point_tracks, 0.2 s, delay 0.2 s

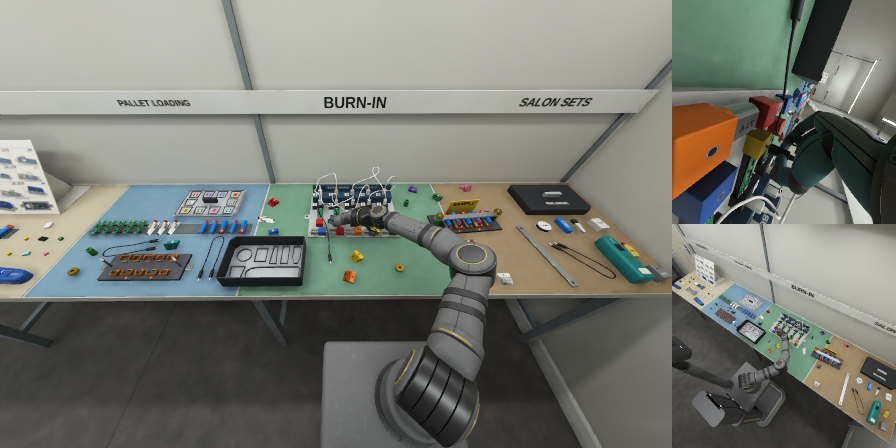R -1 -30 899, -28 -25 93, -94 27 -21, 1, tips 13 29 90, 15 48 91, 6 38 52. Base. Head 0 48. Camera 698, 0 -67 -74
0: (344.2, 223.1, 0.787)
1: (337.1, 214.9, 0.901)
2: (332.1, 216.2, 0.896)
3: (0.013, 0.029, 0.090)
4: (0.015, 0.048, 0.091)
5: (0.006, 0.038, 0.052)
base: (0.000, 0.000, 0.000)
head: (0.000, 0.839)

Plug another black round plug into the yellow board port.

0: (344.3, 224.4, 0.793)
1: (337.2, 216.1, 0.906)
2: (332.5, 217.4, 0.902)
3: (0.020, 0.056, 0.070)
4: (0.022, 0.023, 0.068)
5: (0.006, 0.038, 0.053)
